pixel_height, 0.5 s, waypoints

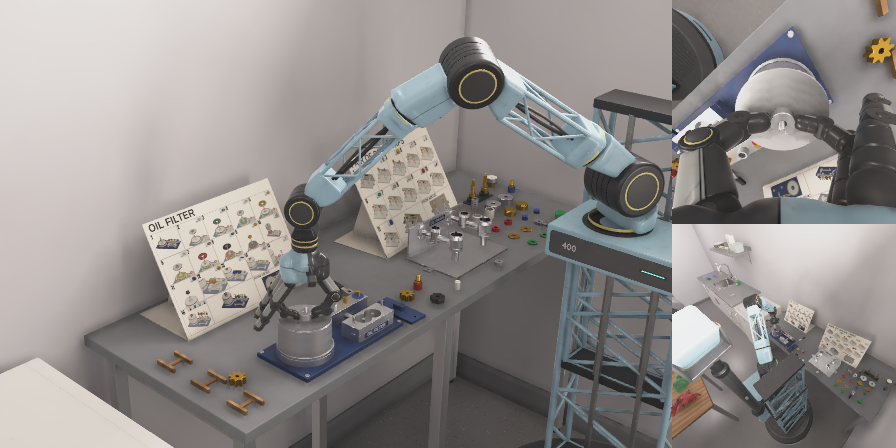R -64 1100 1914, -1 100 -1, -99 -1 -16, 28, tips 0 -28 158, 30 108 170, 0 23 161, -30 102 174. Base. Camera 1209, 0 41 91, 100 -1 0

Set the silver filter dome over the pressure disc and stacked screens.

R303308129500500500521t500489502i500510492m500513499r500514490 B500500500
